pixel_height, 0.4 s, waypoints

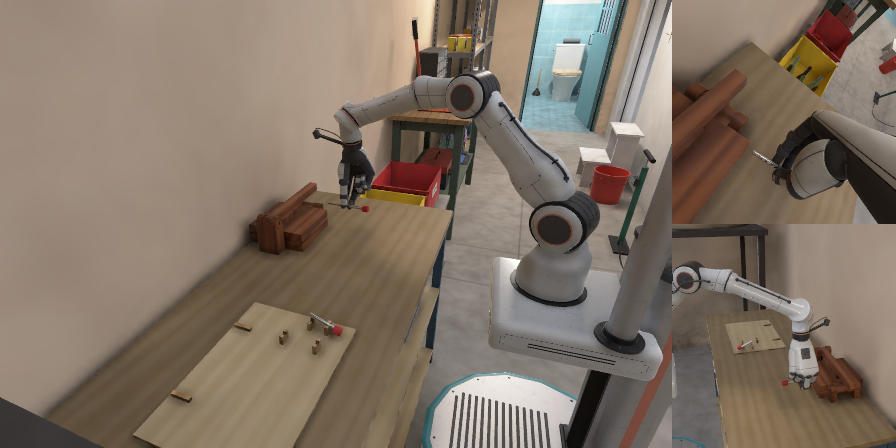R 18 605 1297, -17 88 -43, 35 47 81, 3, tips 22 54 176, 34 79 178, 10 79 177, -14 60 79, -31 59 72. Base. Camera 710, -1 47 88, 100 3 0

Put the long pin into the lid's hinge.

R347202091496501503497t504534485i496483493m498485492r500500500l501500500 B500500500
